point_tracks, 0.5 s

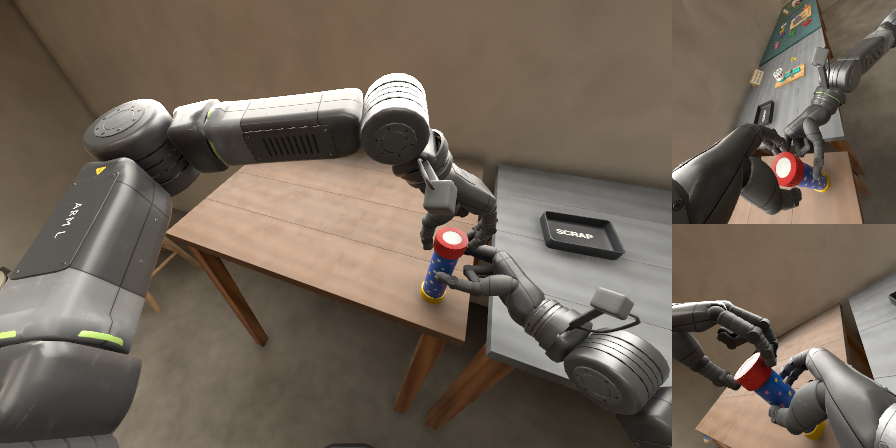R 189 70 457, -88 -8 46, 39 -69 62, 33, tips 16 22 124, 24 70 125, 6 69 125, -10 43 56, -22 42 51. L 178 26 414, 5 70 71, -99 10 -2, 52, tips 15 -13 124, 24 -80 125, 7 -81 125, -10 -40 62, -22 -39 55. Base. Head 23 36. Camera 484, -7 -71 -71
0: (530.8, 276.0, 0.401)
1: (443.0, 276.4, 0.441)
2: (447.1, 252.4, 0.473)
3: (0.016, 0.022, 0.124)
4: (0.024, 0.070, 0.125)
5: (0.006, 0.069, 0.125)
6: (-0.010, 0.043, 0.056)
7: (-0.022, 0.042, 0.051)
10: (474.0, 176.0, 0.328)
11: (426.5, 242.1, 0.413)
12: (472.3, 237.3, 0.415)
13: (0.015, -0.013, 0.124)
14: (0.024, -0.080, 0.125)
15: (0.007, -0.081, 0.125)
16: (-0.010, -0.040, 0.062)
17: (-0.022, -0.039, 0.055)
base: (0.000, 0.000, 0.000)
head: (0.398, 0.631)

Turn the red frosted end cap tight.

0: (530.1, 276.6, 0.403)
1: (443.2, 273.5, 0.447)
2: (446.1, 256.4, 0.470)
3: (0.015, 0.042, 0.119)
4: (0.023, 0.060, 0.123)
5: (0.005, 0.060, 0.122)
10: (473.8, 174.8, 0.329)
11: (445.3, 256.0, 0.392)
12: (453.7, 223.7, 0.436)
14: (0.024, -0.081, 0.125)
16: (-0.010, -0.040, 0.065)
17: (-0.021, -0.038, 0.058)
